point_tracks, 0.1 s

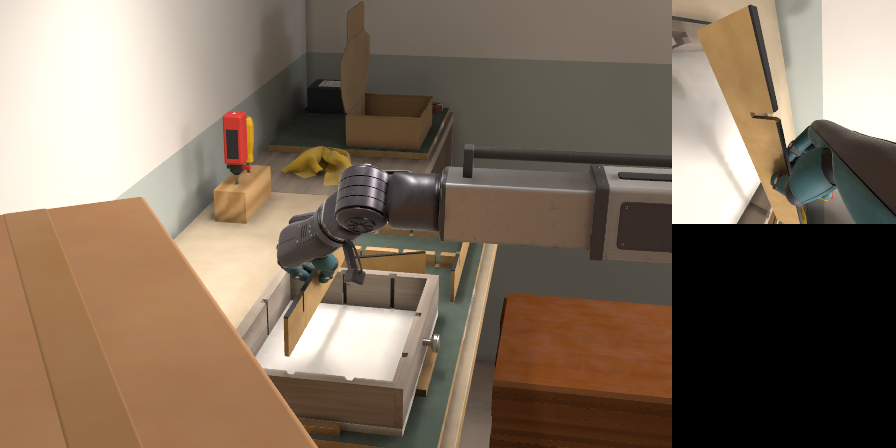R -29 76 1467, 23 46 86, -97 2 24, 1, tips 16 39 123, 22 55 121, 4 54 121, -9 31 78, -18 32 71. Base. Camera 745, -1 -94 -35
0: (293.7, 238.3, 1.364)
1: (322.0, 274.7, 1.465)
2: (308.3, 274.8, 1.470)
3: (0.016, 0.039, 0.123)
4: (0.022, 0.055, 0.121)
5: (0.004, 0.054, 0.121)
6: (-0.009, 0.031, 0.078)
7: (-0.018, 0.032, 0.071)
base: (0.000, 0.000, 0.000)

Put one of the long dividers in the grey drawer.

0: (293.9, 239.3, 1.365)
1: (321.9, 275.6, 1.465)
2: (308.7, 275.8, 1.470)
3: (0.017, 0.056, 0.116)
4: (0.021, 0.046, 0.118)
5: (0.005, 0.047, 0.118)
